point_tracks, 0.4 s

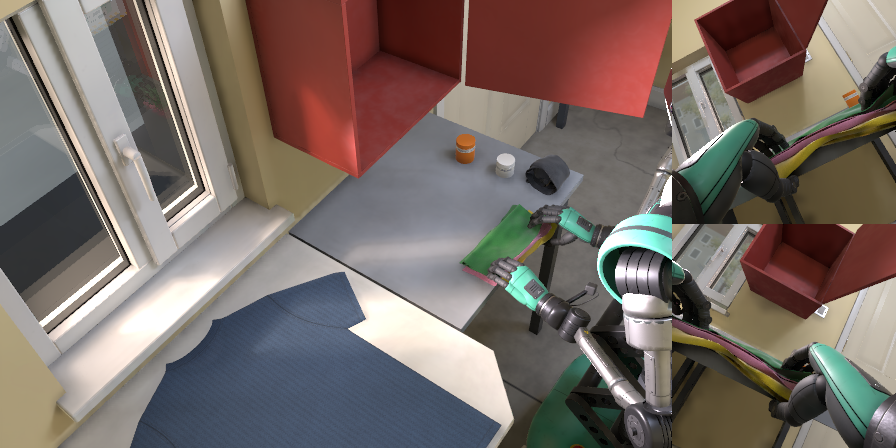R 524 22 1834, -68 22 70, -55 -79 -28, 41, tips 15 19 124, 21 74 126, 4 75 125, -13 75 122, -28 77 109. L 417 124 1750, -38 -7 92, 55 78 28, 41, tips 15 -19 124, 21 -75 125, 4 -75 125, -12 -75 121, -27 -77 109. Base. Camera 2169, -9 -67 -73
0: (580.1, 221.2, 1.751)
1: (542.8, 240.9, 1.843)
2: (531.8, 222.4, 1.826)
3: (0.015, 0.019, 0.124)
4: (0.021, 0.074, 0.126)
5: (0.004, 0.075, 0.125)
6: (-0.013, 0.075, 0.122)
7: (-0.028, 0.077, 0.109)
10: (534.7, 280.1, 1.640)
11: (509.7, 282.3, 1.759)
12: (497.8, 263.6, 1.742)
13: (0.015, -0.019, 0.124)
14: (0.021, -0.075, 0.125)
15: (0.004, -0.075, 0.125)
16: (-0.012, -0.075, 0.121)
17: (-0.027, -0.077, 0.109)
base: (0.000, 0.000, 0.000)

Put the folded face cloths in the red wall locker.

0: (581.1, 222.2, 1.750)
1: (542.8, 240.7, 1.842)
2: (532.8, 222.8, 1.824)
3: (0.015, 0.021, 0.124)
4: (0.021, 0.072, 0.126)
6: (-0.013, 0.072, 0.122)
7: (-0.028, 0.073, 0.109)
10: (535.4, 280.8, 1.638)
11: (509.7, 281.8, 1.757)
12: (498.5, 264.0, 1.740)
13: (0.015, -0.021, 0.124)
14: (0.021, -0.073, 0.125)
15: (0.004, -0.073, 0.125)
16: (-0.012, -0.072, 0.121)
17: (-0.027, -0.073, 0.109)
